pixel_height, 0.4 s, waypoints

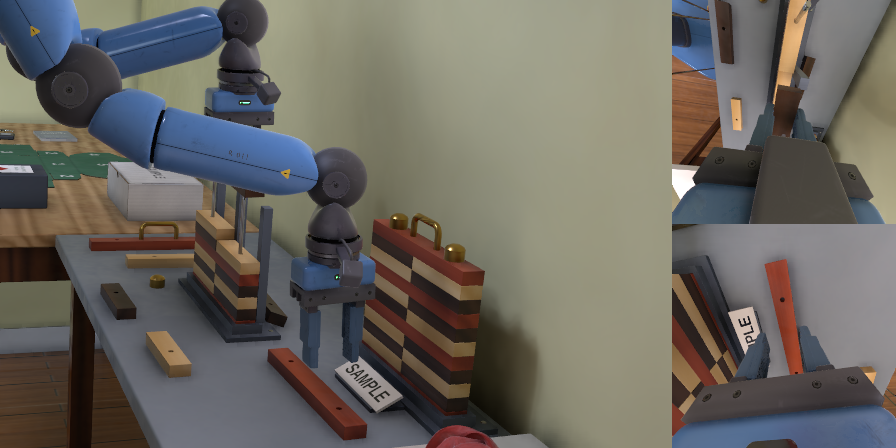R 32 446 1192, 6 100 2, -91 6 -41, 44. L -126 284 1510, 2 100 5, 92 -4 38, 29. Base. Camera 520, 2 23 97, 100 -9 0

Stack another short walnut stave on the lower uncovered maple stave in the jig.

R330352075 L234184214496500500471 B500500500
